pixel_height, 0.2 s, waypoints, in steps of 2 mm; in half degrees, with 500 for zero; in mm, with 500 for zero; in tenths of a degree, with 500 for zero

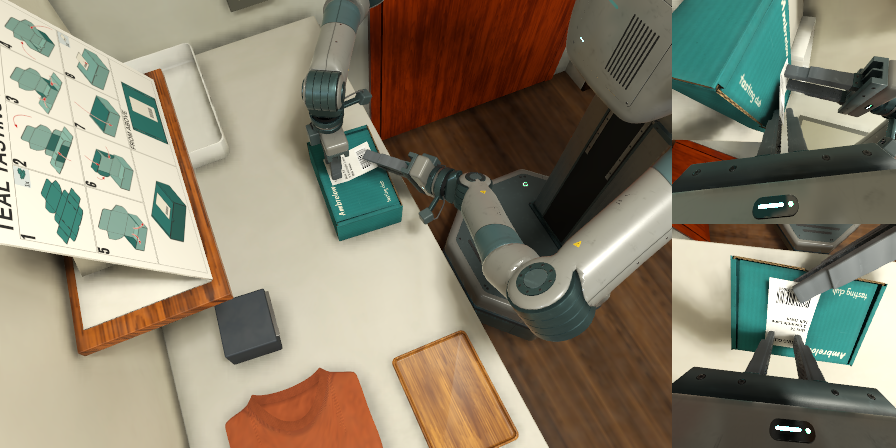R -76 995 658, 0 100 0, 31 0 -95, 36. L 13 984 672, -79 26 56, -39 -91 -12, 10. Base. Camera 1887, -6 89 45, 100 7 0

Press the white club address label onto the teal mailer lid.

R333167443500500500501 L372156453500500500501 B500500500
